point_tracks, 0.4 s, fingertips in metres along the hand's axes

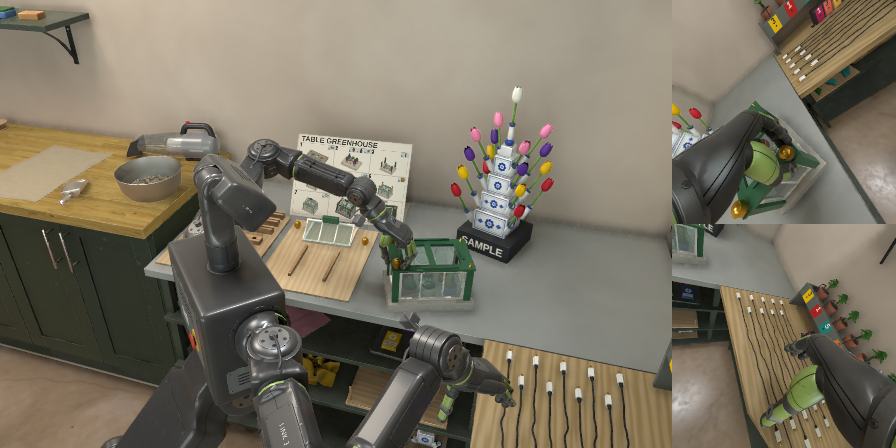R 241 326 1006, 1 85 53, 89 -24 38, 96, tips 15 -12 123, 21 106 124, 4 106 125, -13 107 122, -28 104 102. L 165 104 1528, 1 85 53, -96 -14 25, 28, tips 14 -25 124, 24 -68 126, 7 -68 125, -10 -42 64, -22 -40 58. Base. Camera 1065, -1 -85 -53
0: (476.8, 355.3, 0.943)
1: (442.1, 415.3, 0.984)
2: (493.7, 391.9, 1.028)
3 thumb: (0.015, -0.012, 0.123)
4 index: (0.021, 0.106, 0.124)
5 middle: (0.004, 0.106, 0.125)
6 ring: (-0.013, 0.107, 0.122)
7 little: (-0.028, 0.104, 0.102)
10: (397.2, 223.7, 1.464)
11: (386.4, 259.4, 1.534)
12: (403.7, 262.2, 1.522)
13 thumb: (0.014, -0.025, 0.124)
14 index: (0.024, -0.068, 0.126)
15 middle: (0.007, -0.068, 0.125)
16 ring: (-0.010, -0.042, 0.064)
17 little: (-0.022, -0.040, 0.058)
base: (0.000, 0.000, 0.000)

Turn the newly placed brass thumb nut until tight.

0: (476.9, 355.3, 0.942)
1: (442.2, 415.4, 0.984)
2: (493.7, 391.9, 1.027)
10: (397.3, 223.7, 1.463)
11: (387.1, 262.7, 1.519)
12: (403.1, 259.0, 1.533)
13 thumb: (0.015, -0.025, 0.124)
14 index: (0.024, -0.067, 0.126)
16 ring: (-0.010, -0.041, 0.065)
17 little: (-0.021, -0.039, 0.059)
